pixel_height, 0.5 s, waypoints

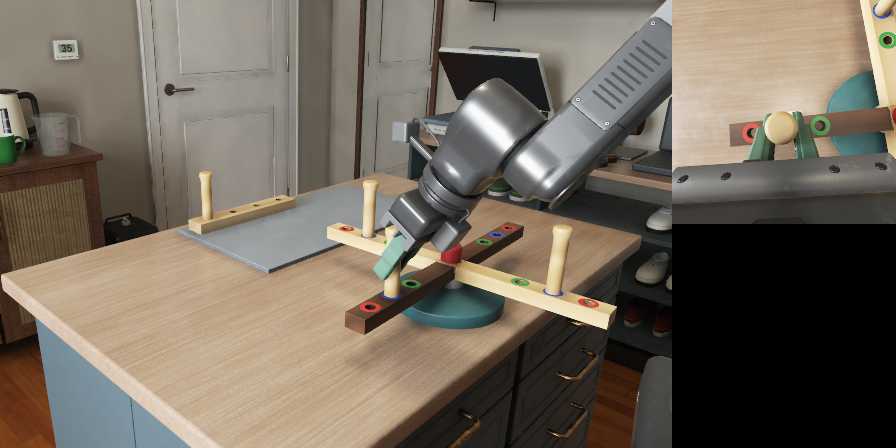R 76 291 674, -40 85 35, 67 0 75, 18. Base. Camera 397, 1 33 94, 100 -3 0

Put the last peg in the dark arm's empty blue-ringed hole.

R390264106499500500528
